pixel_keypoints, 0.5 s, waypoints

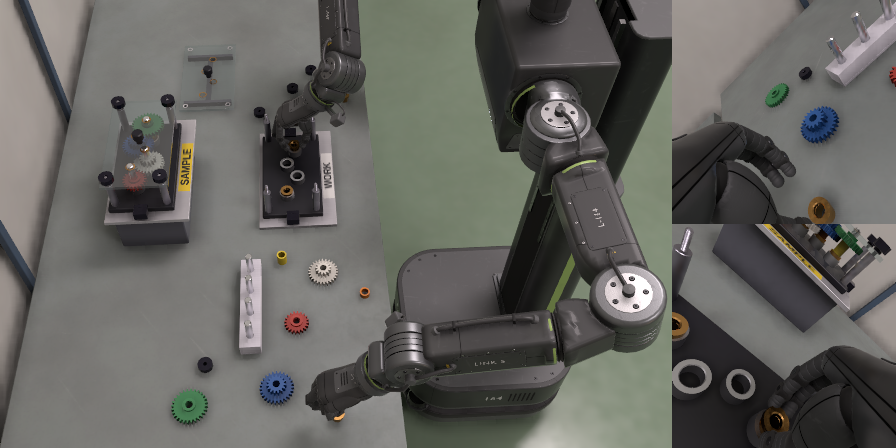R -86 -164 1525, 0 60 80, -100 0 0, 17, tips 12 24 105, 20 53 106, 6 53 105, -9 36 47, -18 35 43. L 2 276 1173, 0 59 80, 100 -5 3, 34, tips 12 -16 105, 20 -63 106, 5 -63 106, -9 -34 55, -18 -33 50. Base. Camera 1173, 0 -60 -80

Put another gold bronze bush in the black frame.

R454316502462381502452379504t502514496i499491497m500496498r500500500l500500500 L500711500519760500481763500t500500500i500500500m500500500r500500500l500500500 B500500500
